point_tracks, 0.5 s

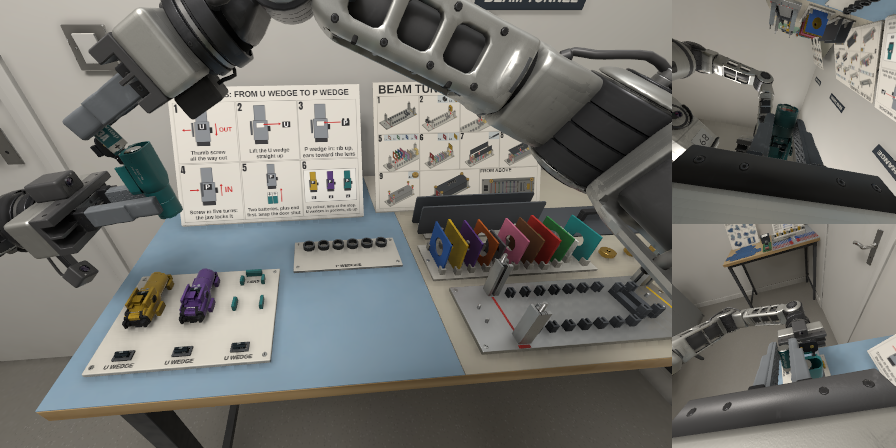R -217 -94 256, -86 46 22, -11 -59 80, 15. L -217 -31 341, 99 -16 0, -10 -59 80, 28. Base. Camera 396, 0 -80 -59
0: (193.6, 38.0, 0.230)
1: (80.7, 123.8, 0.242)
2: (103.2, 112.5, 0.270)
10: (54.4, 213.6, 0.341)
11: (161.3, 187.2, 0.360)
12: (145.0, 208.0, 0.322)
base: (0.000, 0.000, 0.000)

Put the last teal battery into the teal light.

0: (203.7, 42.0, 0.263)
1: (109.1, 115.3, 0.282)
2: (119.5, 109.9, 0.299)
10: (54.4, 213.5, 0.341)
11: (157.0, 192.6, 0.349)
12: (150.1, 201.4, 0.333)
